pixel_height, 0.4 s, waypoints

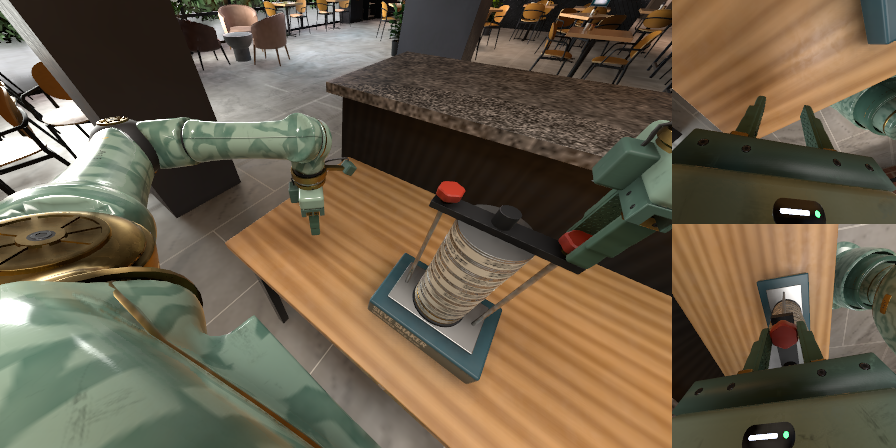R 291 211 159, 0 100 0, -57 0 -82, 35. L -52 401 370, 1 100 0, 12 0 -99, 50. Base. Camera 575, 0 74 67, 100 0 0

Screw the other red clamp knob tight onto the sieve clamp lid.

R582243364500585500488 L314220174 B500500501
